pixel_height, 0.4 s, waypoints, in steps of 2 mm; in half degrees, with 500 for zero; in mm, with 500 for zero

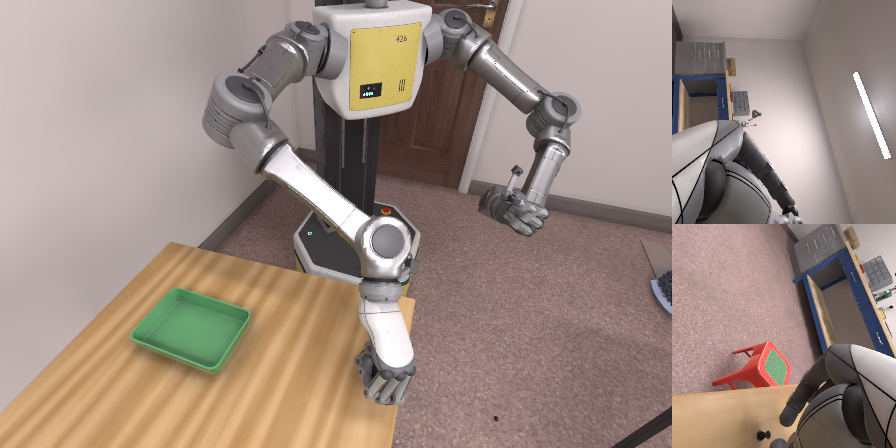R 50 548 251, -36 91 -18, 40 -2 -92, 5, tips 17 35 122, 18 66 124, 7 47 80, -11 43 71. L 319 370 505, -68 -62 -40, -51 0 86, 0, tips 17 -39 134, 17 -61 135, 7 -49 68, -11 -47 60. Camera 1273, 0 64 76, 100 1 0

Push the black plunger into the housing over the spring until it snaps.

R370385362500546501501t500501500i500500500m500500500r500500500 L512199452t501465483i507533481r500501500
